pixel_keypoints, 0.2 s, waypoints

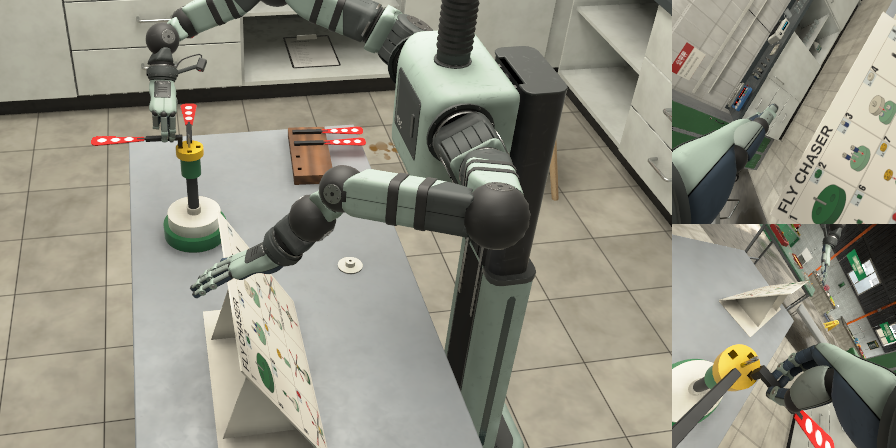R -360 -191 1887, -10 81 57, 13 58 -80, 8, tips 13 29 105, 20 49 105, 5 49 105, -8 36 47. L -138 116 1428, -4 79 61, 100 7 -2, 25, tips 47 -87 62, 23 -120 82, 3 -129 85, -15 -122 82. Base. Camera 1292, 4 -79 -61

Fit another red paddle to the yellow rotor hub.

R332295502333366500332373503t501512496i500495498m499495497r500500500 L413519500426606500402603500t500500500i500500500m500500500r500501500 B500500500
